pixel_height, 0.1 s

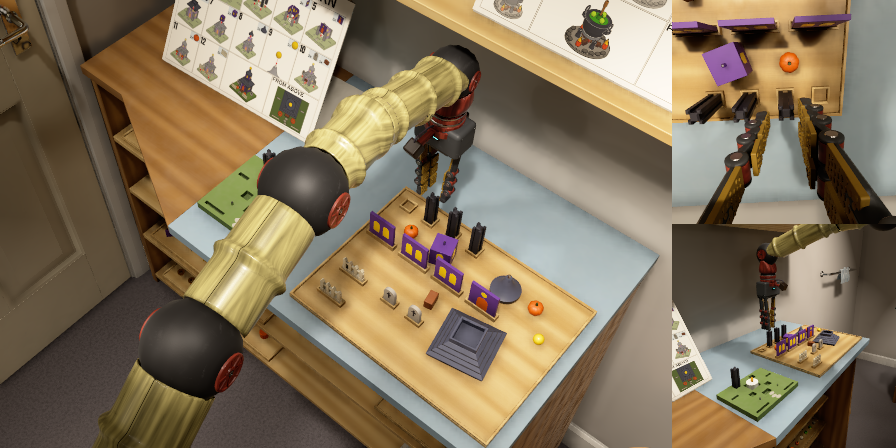R 174 1192 992, 0 100 1, -74 -1 67, 30. Base. Camera 1305, 0 80 61, 100 0 0

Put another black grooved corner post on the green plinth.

R434185113 B500500500
